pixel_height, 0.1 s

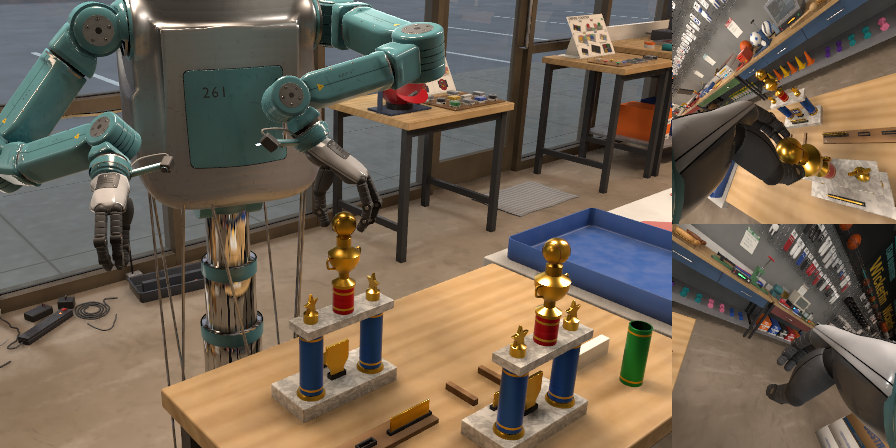R -326 460 1022, 11 94 -32, 4 -33 -94, 34, tips 15 22 124, 21 71 125, 4 72 125. L 18 439 1142, 0 100 -1, -97 0 24, 48, tips 15 -15 124, 22 -77 125, 4 -78 126. Base. Camera 781, 0 36 93, 100 -1 0

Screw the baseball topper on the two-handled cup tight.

R119258321500500500501t500500500i500500500m500500500 L343220341501497500501t500500500i500500500m500500500 B500500500
